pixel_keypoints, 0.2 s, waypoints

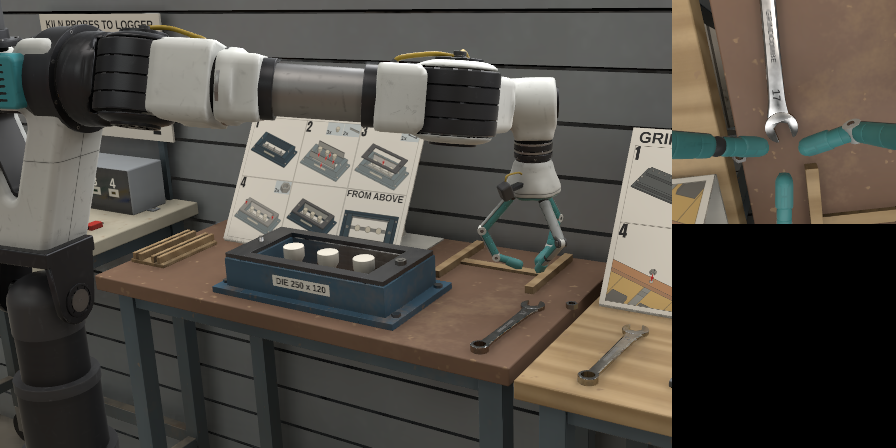R 319 91 1531, 6 95 30, -31 -27 91, 28, tips 0 -21 168, 18 10 168, -18 11 168. Base. Camera 1467, -6 -95 -30

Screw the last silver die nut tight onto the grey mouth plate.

R728493497742602500713593494t500500500i500500500m500500500 B500500500
